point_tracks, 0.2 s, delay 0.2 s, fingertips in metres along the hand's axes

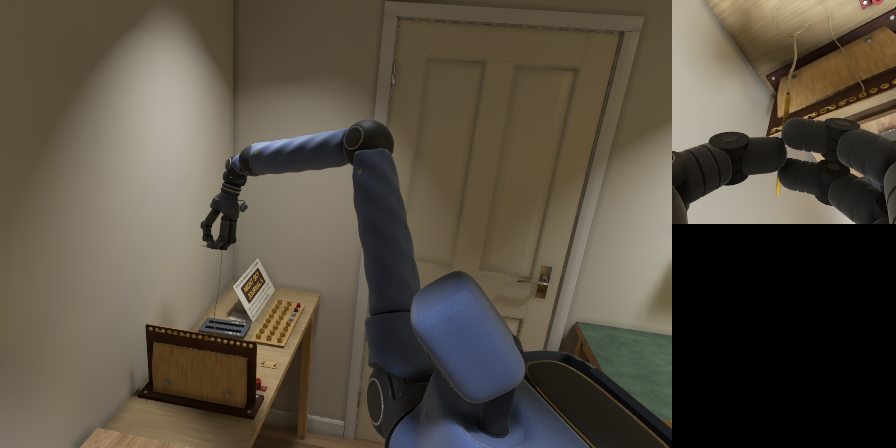R -388 71 1555, -34 93 13, 70 35 -62, 0, tips 0 -10 158, 15 8 160, -15 7 160. Base. Camera 1073, 7 -94 -33
0: (222.9, 209.9, 1.539)
1: (209.2, 244.5, 1.561)
2: (212.7, 246.9, 1.549)
3 thumb: (0.000, -0.010, 0.158)
4 index: (0.015, 0.008, 0.160)
5 middle: (-0.015, 0.007, 0.160)
base: (0.000, 0.000, 0.000)

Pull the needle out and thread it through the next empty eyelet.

0: (219.1, 243.7, 1.544)
1: (209.9, 279.4, 1.566)
2: (214.7, 281.3, 1.557)
3 thumb: (0.000, -0.005, 0.156)
4 index: (0.015, 0.001, 0.156)
5 middle: (-0.015, 0.000, 0.156)
